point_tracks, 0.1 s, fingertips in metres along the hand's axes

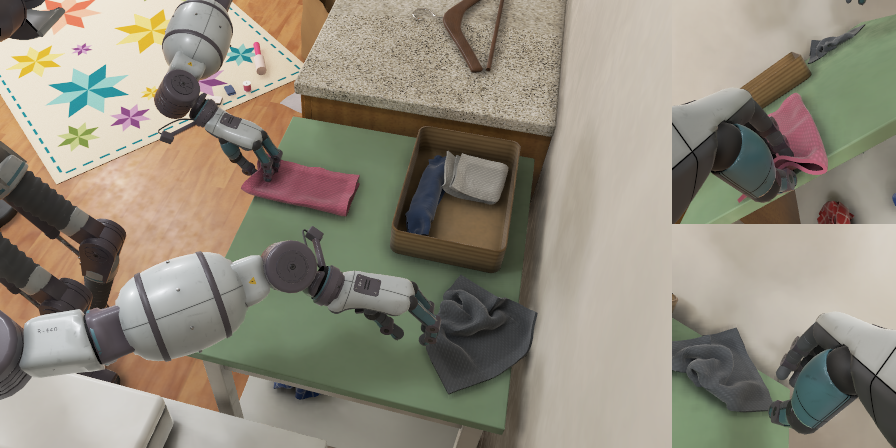R 126 180 1118, 43 66 62, 87 -14 -47, 30, tips 21 33 153, 30 83 155, 6 83 155. L -169 -116 1492, 33 68 65, -90 3 43, 10, tips 21 -42 153, 29 -73 154, 6 -72 154. Camera 1079, -1 -65 -76
0: (381.4, 286.7, 1.044)
1: (395.5, 329.8, 1.130)
2: (422.8, 328.0, 1.106)
3 thumb: (0.021, 0.033, 0.153)
4 index: (0.030, 0.083, 0.155)
5 middle: (0.006, 0.083, 0.155)
10: (238.0, 131.3, 1.413)
11: (255.1, 172.5, 1.498)
12: (266.4, 171.6, 1.486)
13 thumb: (0.021, -0.042, 0.153)
14 index: (0.029, -0.073, 0.154)
15 middle: (0.006, -0.072, 0.154)

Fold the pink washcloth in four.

0: (381.4, 286.6, 1.044)
1: (395.3, 329.7, 1.130)
2: (422.8, 327.9, 1.106)
3 thumb: (0.021, 0.032, 0.154)
5 middle: (0.006, 0.084, 0.155)
10: (238.3, 131.2, 1.413)
11: (256.9, 172.2, 1.496)
12: (264.5, 171.7, 1.488)
13 thumb: (0.022, -0.053, 0.150)
14 index: (0.029, -0.067, 0.152)
15 middle: (0.006, -0.067, 0.153)
